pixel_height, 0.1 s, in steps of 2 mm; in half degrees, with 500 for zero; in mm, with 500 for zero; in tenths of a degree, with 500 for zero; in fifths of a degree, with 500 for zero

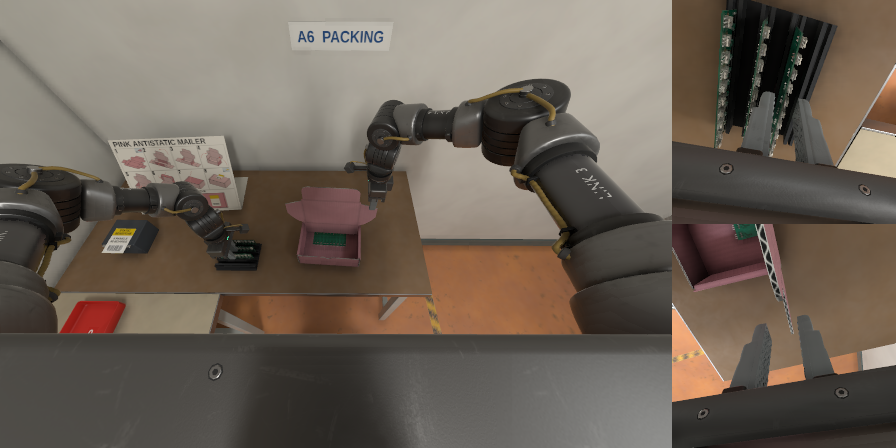R 119 601 461, 0 100 0, 6 0 100, 26. L -365 744 347, 0 100 0, 1 0 -100, 19. Base. Head 0 58. Camera 1618, 0 85 53, 100 0 0

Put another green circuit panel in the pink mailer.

R371201508 L233253431500500500500
